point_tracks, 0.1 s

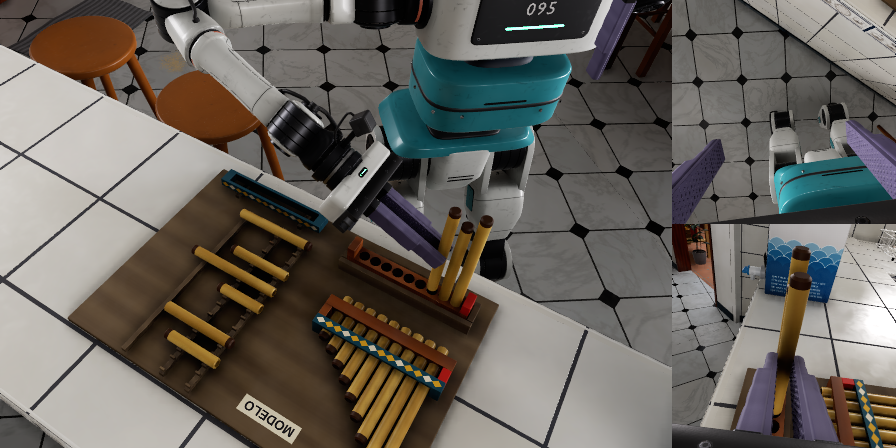R 141 39 780, 76 65 6, -51 65 -56, 14. L 439 -230 813, -4 63 77, -98 11 -14, 128. Base. Camera 1668, 4 -63 -77
0: (371.7, 194.7, 0.772)
1: (442.1, 242.9, 0.789)
2: (431.9, 259.7, 0.770)
10: (681.9, -16.1, 0.720)
11: (591.8, 67.3, 0.803)
12: (685.0, 60.2, 0.823)
base: (0.000, 0.000, 0.000)

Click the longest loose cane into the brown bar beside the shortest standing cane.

0: (372.9, 194.8, 0.773)
1: (441.1, 246.3, 0.787)
2: (435.2, 256.2, 0.775)
10: (681.9, -16.3, 0.720)
11: (591.8, 67.2, 0.803)
12: (685.0, 60.1, 0.823)
